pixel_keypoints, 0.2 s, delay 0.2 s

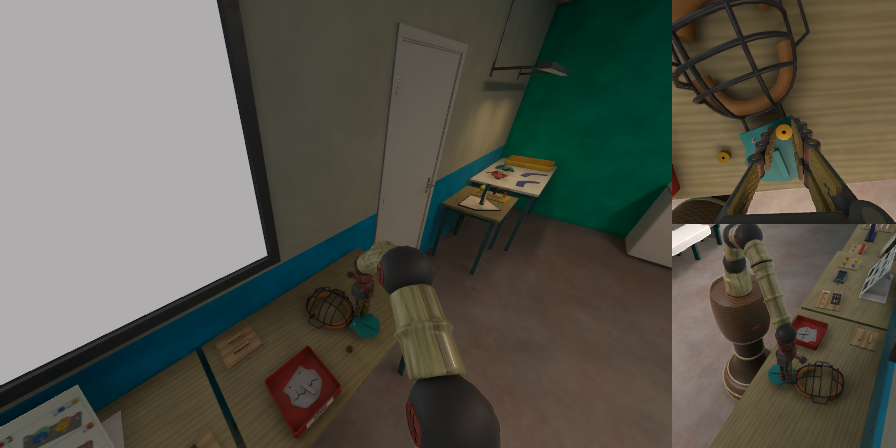R 112 395 1012, 0 86 52, 77 -33 55, 24. Base. Camera 1770, 0 -86 -51

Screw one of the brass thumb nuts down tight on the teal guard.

R525601501518632505529626497
